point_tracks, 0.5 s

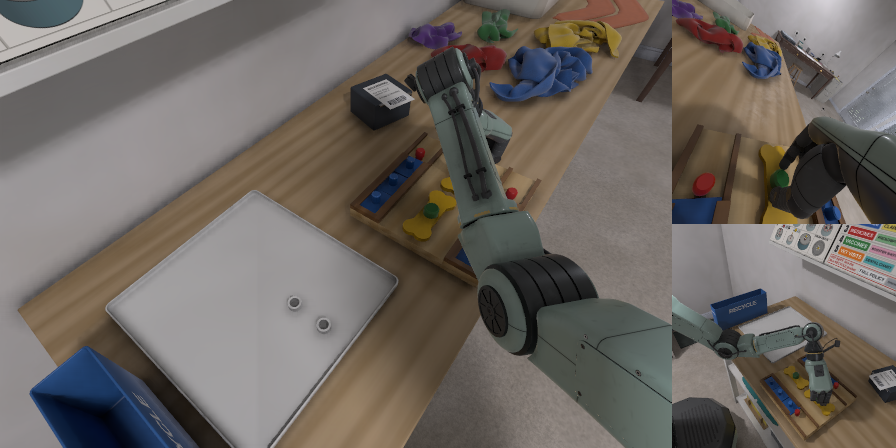R 276 -127 755, 3 63 78, 92 -32 22, 17, tips 17 31 149, 21 80 150, 8 54 84, -13 50 75. Base. Camera 573, -3 -63 -78
0: (481.6, 113.8, 0.662)
1: (458.0, 165.4, 0.751)
2: (472.6, 160.5, 0.759)
3: (0.017, 0.031, 0.149)
4: (0.021, 0.080, 0.150)
5: (0.008, 0.054, 0.084)
6: (-0.013, 0.050, 0.075)
base: (0.000, 0.000, 0.000)

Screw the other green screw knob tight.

0: (481.8, 113.8, 0.662)
1: (460.9, 164.5, 0.752)
2: (469.8, 161.5, 0.757)
3: (0.000, 0.042, 0.149)
4: (0.039, 0.070, 0.150)
5: (0.008, 0.054, 0.083)
6: (-0.013, 0.050, 0.074)
